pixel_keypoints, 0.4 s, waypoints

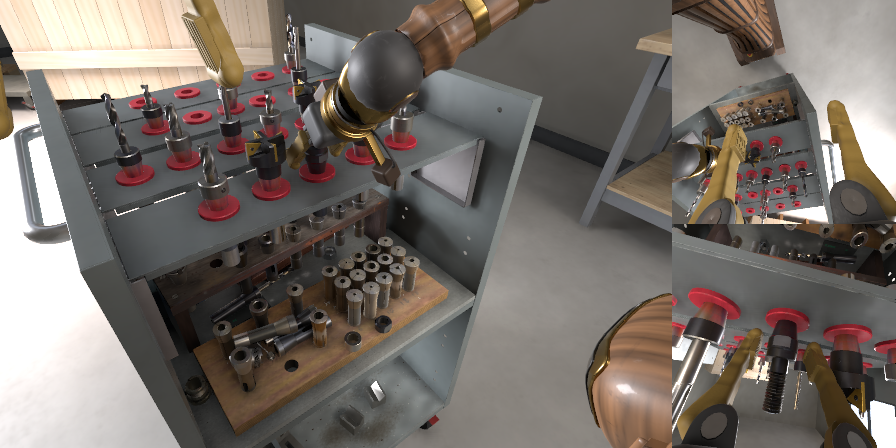R -30 -105 575, -37 19 91, -85 33 -41, 52. L -114 -74 212, 3 80 60, -82 36 -44, 100. Camera 654, -2 -79 -62

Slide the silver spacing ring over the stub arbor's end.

R529337435516391448470413446 L163049499148330500390259500
